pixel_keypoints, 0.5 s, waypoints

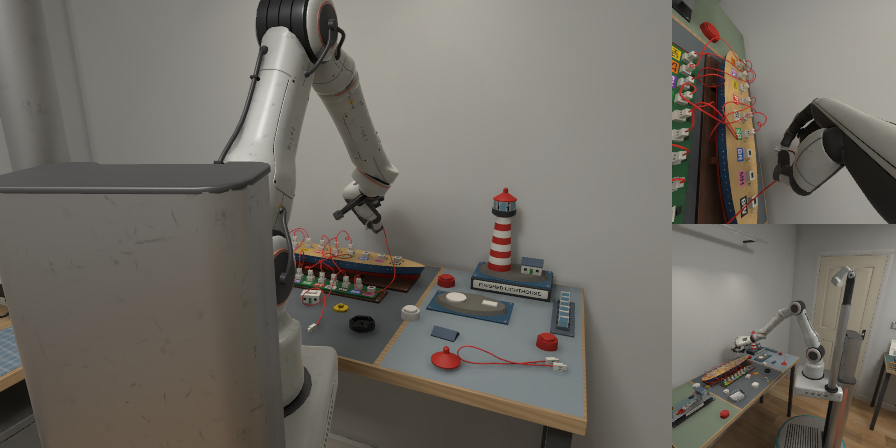R 96 5 1288, 34 66 67, -45 -50 74, 0, tips 24 53 154, 27 80 157, 9 64 88, -14 62 79, -32 59 72. Base. Camera 534, -2 -96 -29

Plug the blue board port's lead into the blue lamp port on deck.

R519490504534514527528511522t505525486i504476485m500500500r500500499l501500500 B500500500
